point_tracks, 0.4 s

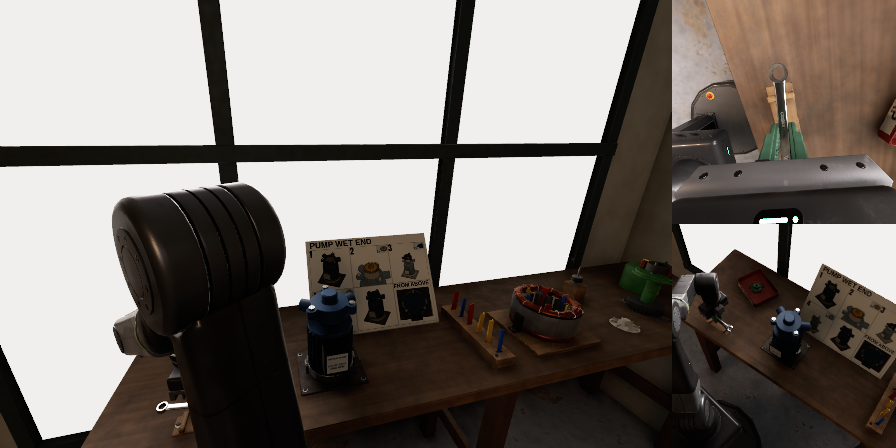R -285 376 580, 1 95 30, -11 -30 95, 12. Base. Camera 1350, 0 -95 -30
0: (190.2, 355.5, 0.544)
1: (196.7, 408.9, 0.564)
2: (202.2, 394.8, 0.595)
base: (0.000, 0.000, 0.000)

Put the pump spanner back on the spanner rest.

0: (192.5, 363.5, 0.550)
1: (199.9, 413.1, 0.577)
2: (202.2, 404.4, 0.596)
